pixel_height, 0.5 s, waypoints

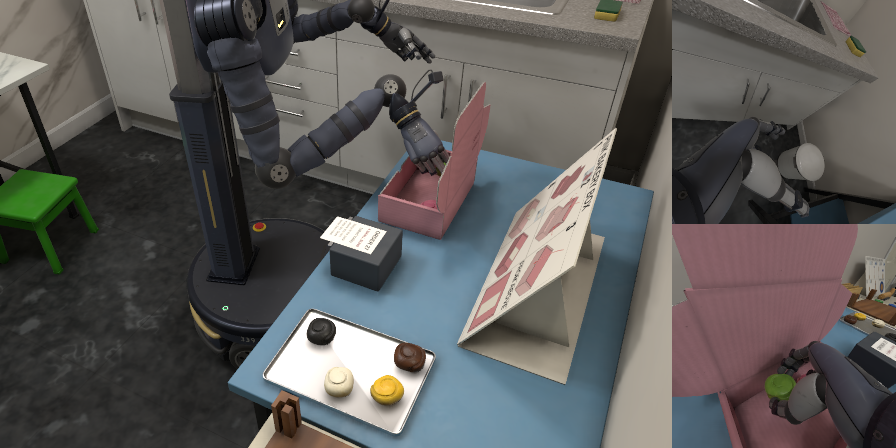R 232 809 1153, 51 86 2, 16 -8 -98, 34, tips 15 21 124, 23 70 125, 7 70 125, -10 40 65, -22 39 58. L 228 757 1639, 64 50 -58, -40 -42 -81, 96, tips 15 12 123, 24 -105 124, 6 -106 125, -10 -40 66, -22 -39 60. Base. Camera 890, -2 64 77, 100 3 0

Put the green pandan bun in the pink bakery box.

R445187028500500500497t500502500i500500500m500499500r500500498l500500500 L423056133t500500500i500500500m500500500r500500500l501500501 B500500500
